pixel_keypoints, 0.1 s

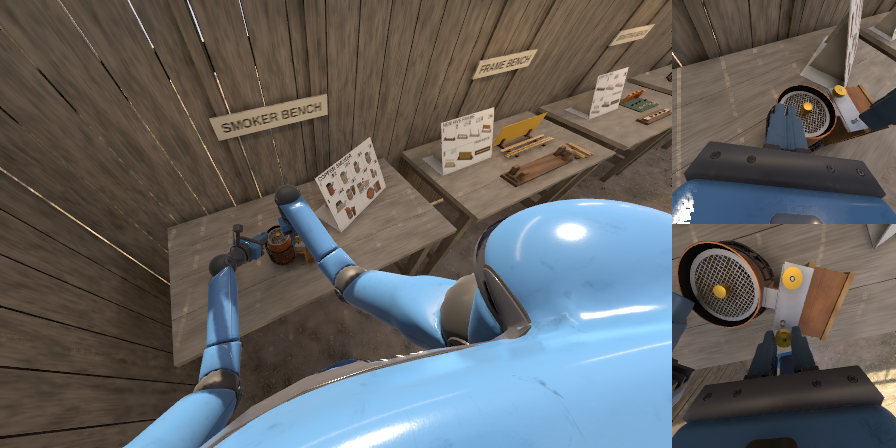R -144 55 851, 0 61 79, 92 -32 24, 23. L -279 49 869, 26 -35 90, 95 24 -18, 3. Base. Head -25 52. Camera 904, 0 -61 -79

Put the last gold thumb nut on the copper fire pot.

R456489508458521510464518503 L408538503432519501424516504 B500500500
